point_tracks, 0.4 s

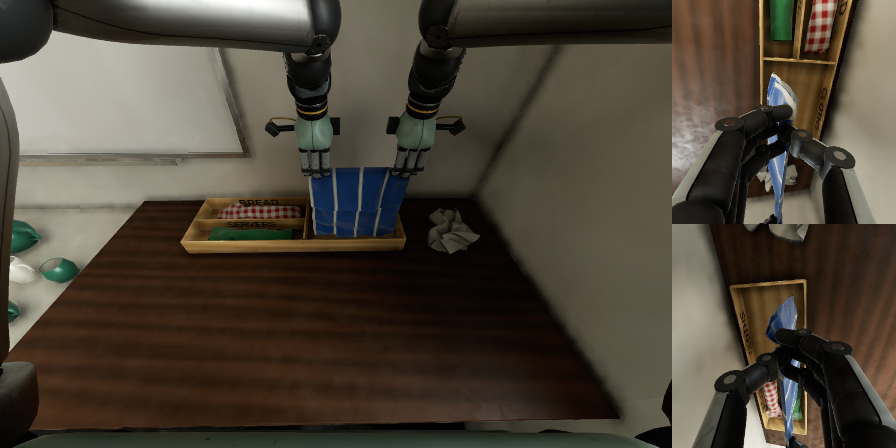R 162 -136 552, -1 55 84, 1 84 -55, 0, tips 0 -3 143, 23 0 143, 0 13 148, -23 4 145. L -45 -135 552, 0 55 84, -1 -84 55, 0, tips 0 4 142, 23 -1 143, 0 -13 148, -23 -3 145. Base. Head 0 46. Camera 616, 0 -69 -72
0: (415.5, 122.7, 0.451)
1: (399.9, 164.8, 0.557)
2: (401.3, 170.5, 0.546)
3: (0.000, -0.003, 0.143)
4: (0.023, 0.000, 0.143)
5: (0.000, 0.013, 0.148)
6: (-0.023, 0.004, 0.145)
10: (312.5, 123.7, 0.452)
11: (316.8, 165.5, 0.558)
12: (316.6, 171.2, 0.547)
13: (0.000, 0.004, 0.142)
14: (0.023, -0.001, 0.143)
15: (0.000, -0.013, 0.148)
16: (-0.023, -0.003, 0.145)
base: (0.000, 0.000, 0.000)
head: (0.000, 0.799)

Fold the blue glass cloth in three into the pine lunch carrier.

0: (411.7, 134.0, 0.476)
1: (397.2, 171.5, 0.583)
2: (398.5, 177.2, 0.572)
3: (0.000, 0.007, 0.137)
4: (0.023, 0.001, 0.143)
5: (0.000, 0.001, 0.143)
6: (-0.023, 0.001, 0.144)
10: (313.3, 135.0, 0.476)
11: (317.3, 172.2, 0.584)
12: (317.0, 177.9, 0.573)
13: (0.000, -0.005, 0.137)
15: (0.000, -0.001, 0.143)
16: (-0.023, -0.001, 0.143)
